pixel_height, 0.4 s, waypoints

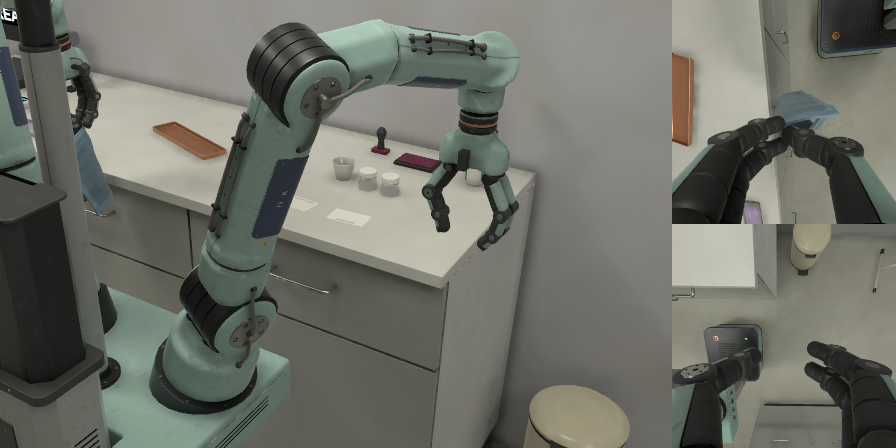R 230 584 1107, 0 100 0, 83 0 -55, 58, tips 0 -41 177, 15 39 178, -15 39 178. L -583 605 1647, 8 99 13, -50 16 -85, 0, tips 0 8 174, 15 -8 177, -15 -6 176. Camera 766, 1 46 89, 100 -2 0

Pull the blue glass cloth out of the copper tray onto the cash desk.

R465227182500500500501t500500500i500500500m500500500 L128113130484500510500t500490496i500509496m500507497
